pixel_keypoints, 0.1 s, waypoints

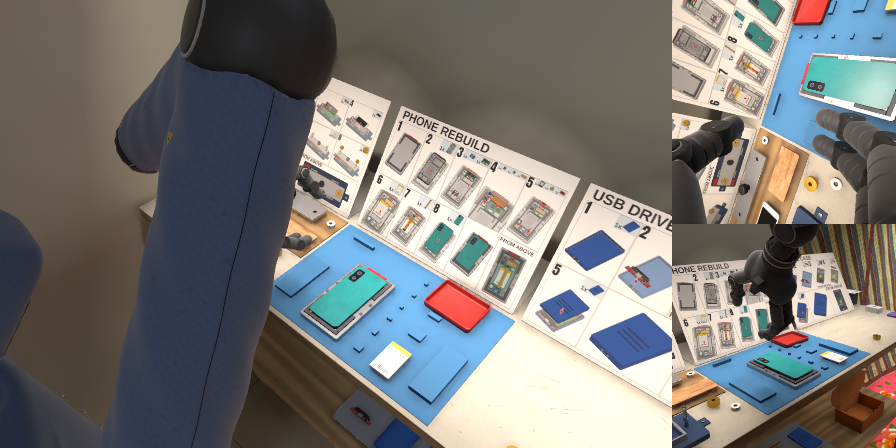R -59 -14 1043, 61 34 72, -33 93 -16, 73, tips 0 -54 177, 15 42 178, -15 42 178. Camera 860, -1 -75 -66

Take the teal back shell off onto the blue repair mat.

R438460500488477495463525508t500506500i500496500m500496500
